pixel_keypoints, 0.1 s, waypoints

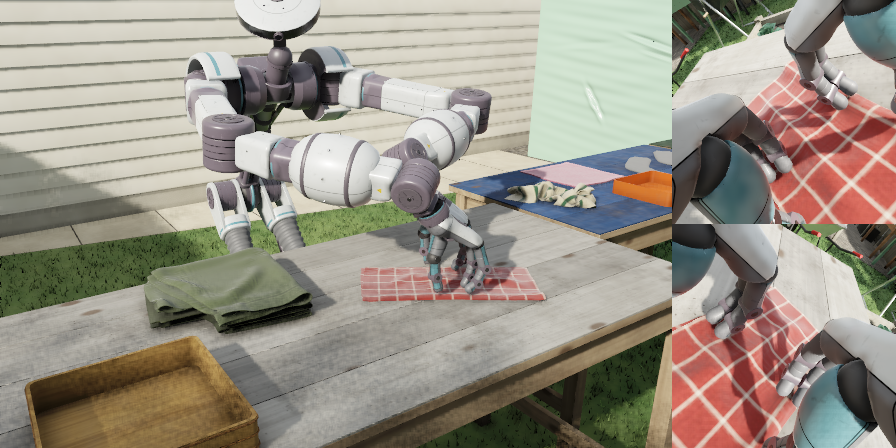R 250 126 1282, -5 95 31, 96 -3 27, 45, tips 21 26 153, 30 92 154, 6 90 155. L 251 83 1412, -5 93 35, -95 -15 27, 44, tips 21 -26 153, 30 -91 155, 6 -90 155. Base. Camera 1383, -2 -94 -33

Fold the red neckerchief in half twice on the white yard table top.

R616508500600588502625584500t500500500i500499500m500500500 L607480501588548501618554498t500500500i500501500m500500500 B500500500
